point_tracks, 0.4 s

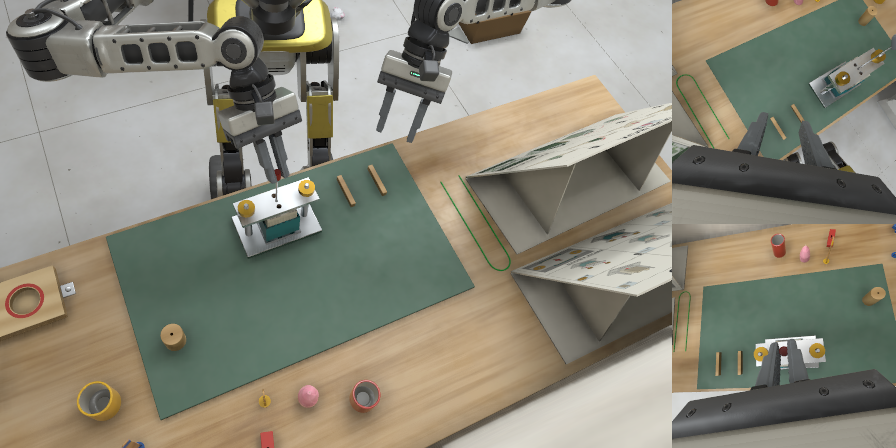R -95 -83 884, 20 81 56, -84 43 -32, 11. L 106 -165 961, -26 82 52, -94 -34 7, 44. Base. Camera 959, 10 -45 -89
0: (255.2, 101.4, 0.817)
1: (284.4, 167.1, 0.889)
2: (267.1, 174.9, 0.879)
10: (418.7, 61.8, 0.899)
11: (378.1, 122.4, 0.963)
12: (413.1, 134.5, 0.959)
base: (0.000, 0.000, 0.000)

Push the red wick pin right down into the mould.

0: (255.6, 106.1, 0.827)
1: (281.3, 172.1, 0.897)
2: (270.4, 177.0, 0.891)
